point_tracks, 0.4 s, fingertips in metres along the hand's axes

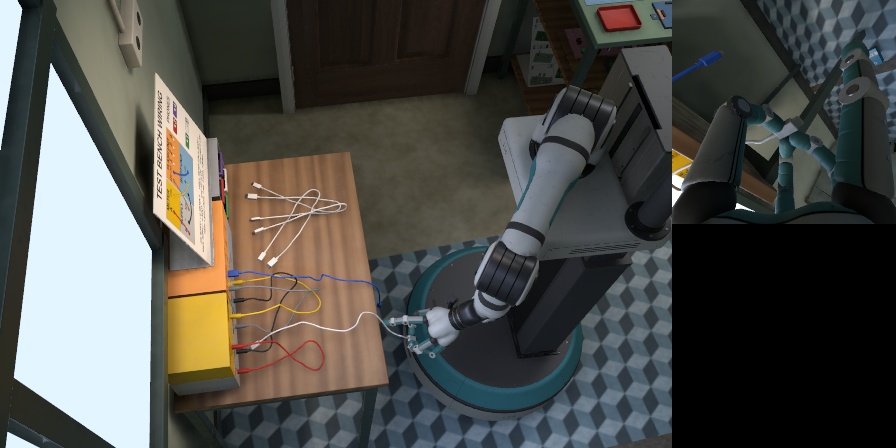R 198 308 1757, -70 43 57, 12 86 -50, 14, tips 0 -14 132, 94 -30 143, 7 14 132, -6 14 133, -89 -29 145. Base. Camera 2360, 0 -50 -87
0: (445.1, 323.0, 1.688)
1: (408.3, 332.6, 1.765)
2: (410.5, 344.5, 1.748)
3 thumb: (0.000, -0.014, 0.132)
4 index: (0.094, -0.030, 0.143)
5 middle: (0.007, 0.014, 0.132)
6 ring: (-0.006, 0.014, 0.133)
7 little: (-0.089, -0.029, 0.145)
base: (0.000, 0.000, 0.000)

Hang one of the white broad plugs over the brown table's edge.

0: (445.2, 323.0, 1.688)
1: (407.9, 330.2, 1.768)
2: (411.0, 346.9, 1.745)
3 thumb: (0.000, -0.022, 0.133)
4 index: (0.110, -0.036, 0.132)
5 middle: (0.014, 0.018, 0.133)
6 ring: (-0.014, 0.018, 0.133)
7 little: (-0.109, -0.035, 0.133)
